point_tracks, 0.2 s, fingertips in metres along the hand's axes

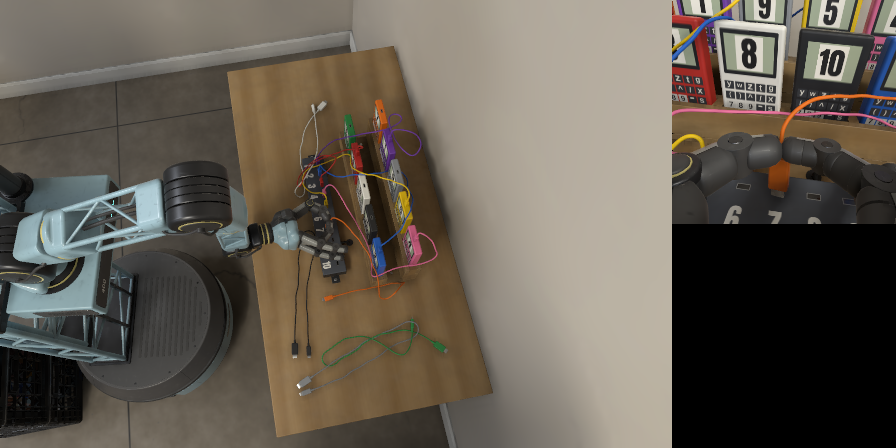R -15 -9 1418, 95 -19 26, 28 89 -36, 0, tips 0 -13 158, 30 103 172, 0 7 160, -30 103 172. Base. Camera 1420, 0 -35 -94
0: (289.6, 227.9, 1.386)
1: (329.0, 216.8, 1.421)
2: (330.9, 222.9, 1.414)
3 thumb: (0.000, -0.013, 0.158)
4 index: (0.030, 0.103, 0.172)
5 middle: (0.000, 0.007, 0.160)
6 ring: (-0.030, 0.103, 0.172)
base: (0.000, 0.000, 0.000)

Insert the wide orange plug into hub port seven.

0: (289.7, 229.0, 1.389)
1: (328.9, 216.7, 1.421)
2: (330.9, 223.0, 1.414)
3 thumb: (0.000, -0.010, 0.156)
4 index: (0.030, 0.104, 0.172)
5 middle: (0.000, 0.002, 0.157)
6 ring: (-0.030, 0.104, 0.172)
